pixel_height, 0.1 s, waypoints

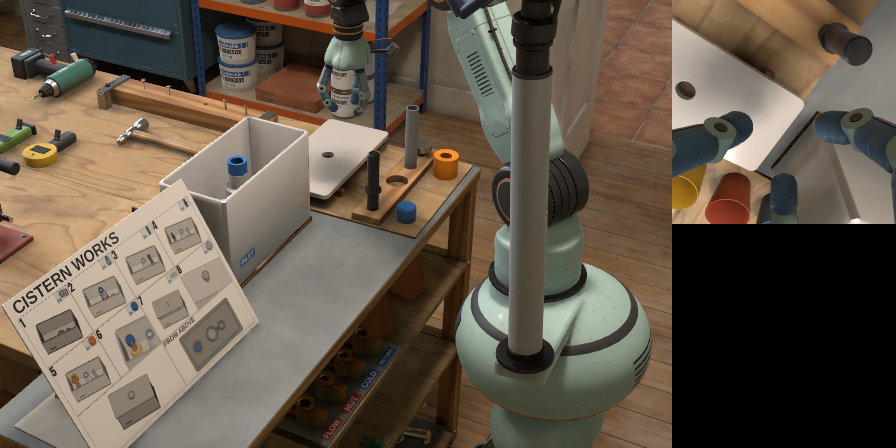R 20 924 1859, 0 100 -2, -41 -1 -91, 43, tips 0 -30 147, 26 15 147, -26 15 147. Base. Camera 1162, 0 55 84, 100 1 0

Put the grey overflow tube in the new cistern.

R367100228500499500501t500499500i500500500m500500500 B500501500
